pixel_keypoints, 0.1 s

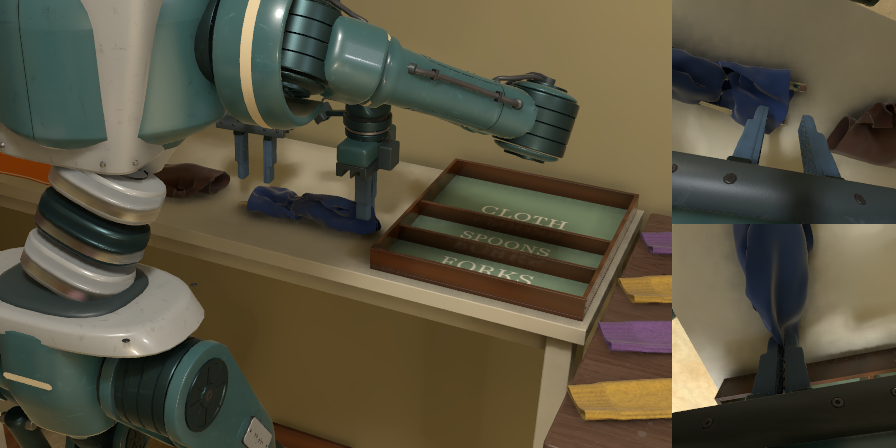R 44 -22 1504, -1 89 47, 43 -42 80, 4. L -124 -81 1575, -2 89 46, -94 -18 30, 32. Base. Camera 719, 1 -89 -46

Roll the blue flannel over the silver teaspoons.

R529357498524475497531463499 L419312500 B500500500
